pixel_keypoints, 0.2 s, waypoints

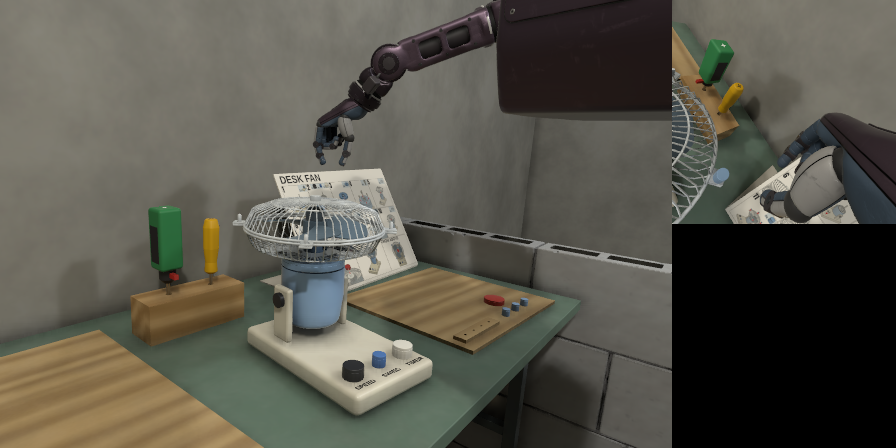R -7 -123 870, -4 98 19, -93 -11 35, 15, tips 13 20 104, 13 59 105, 6 36 62, -8 33 56, -18 33 50. Base. Camera 363, 4 -98 -20

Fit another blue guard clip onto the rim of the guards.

R499305501506403500486402502t500500500i500500500m500500500r500500500l500500500 B500500500
